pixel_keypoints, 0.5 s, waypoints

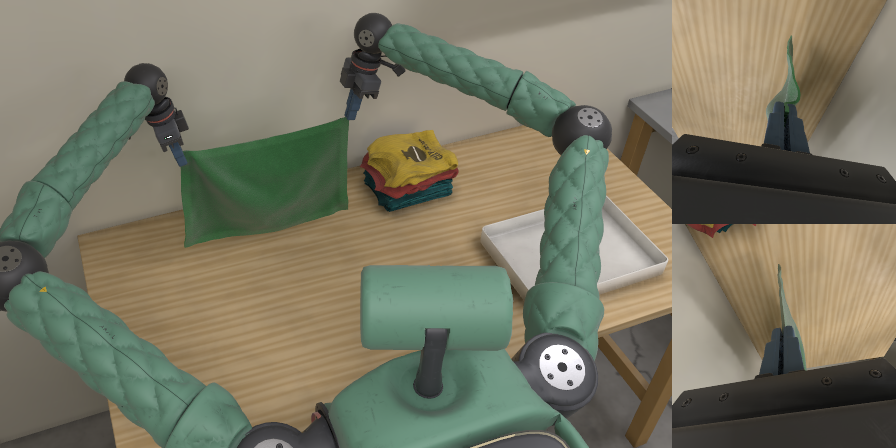R 35 -264 1784, -23 77 59, 38 63 -67, 2. L -351 -147 1690, 20 67 71, -33 -64 70, 3. Base. Camera 1389, -1 -73 -68

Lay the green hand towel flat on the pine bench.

R525271509512335507514340510 L326334501343392500344398503 B500500500
